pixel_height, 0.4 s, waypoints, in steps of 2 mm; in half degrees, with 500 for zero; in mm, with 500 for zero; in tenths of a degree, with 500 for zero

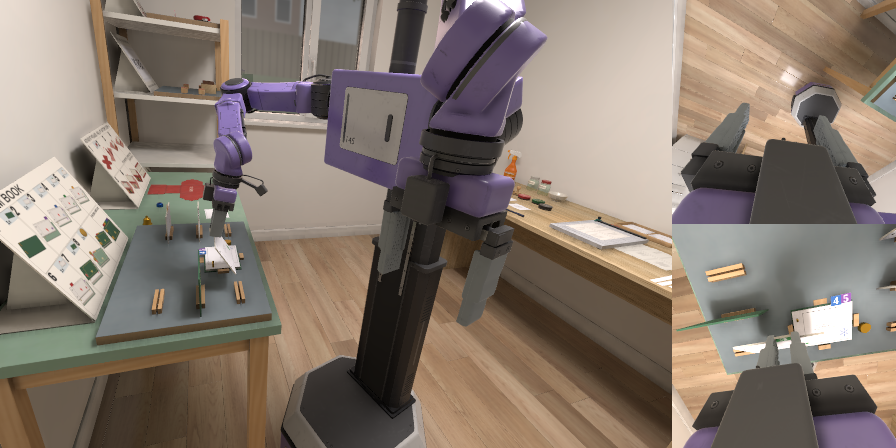R -270 378 803, -20 98 -7, -35 0 94, 21. L 114 181 306, 0 100 0, -62 0 78, 94. Base. Camera 1294, 4 38 92, 99 -10 0

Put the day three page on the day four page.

R196227443520500445479 L425282556 B500500500
